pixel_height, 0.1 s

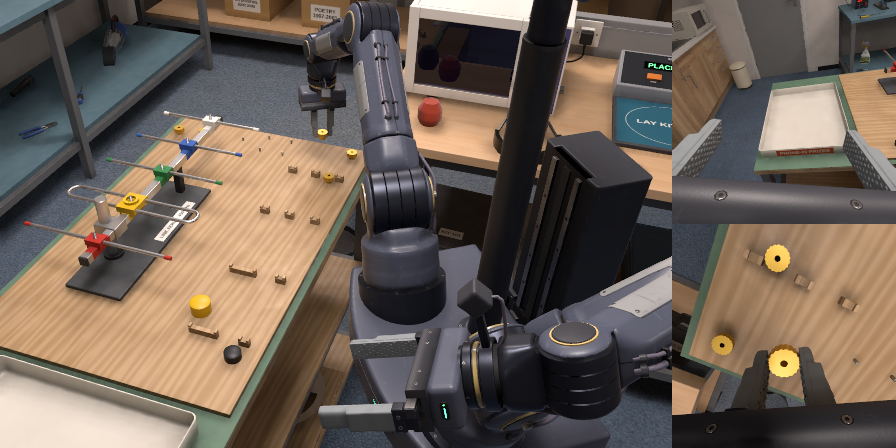R -26 864 1466, 0 100 0, -98 0 -20, 26. L 18 550 436, -93 31 18, 27 27 93, 110. Base. Camera 972, 1 62 78, 100 -1 0

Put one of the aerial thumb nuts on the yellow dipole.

R320130110500498500474 L348380422500500500500
